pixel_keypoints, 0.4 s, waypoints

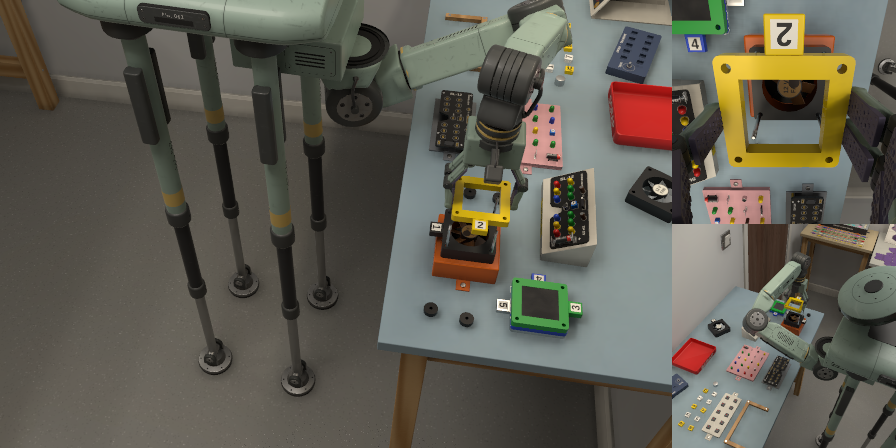R 234 -42 1162, 0 64 77, -99 -13 11, 89. Base. Camera 1025, 0 -64 -77

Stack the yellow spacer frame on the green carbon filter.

R709433455725520459659507458 B500500500
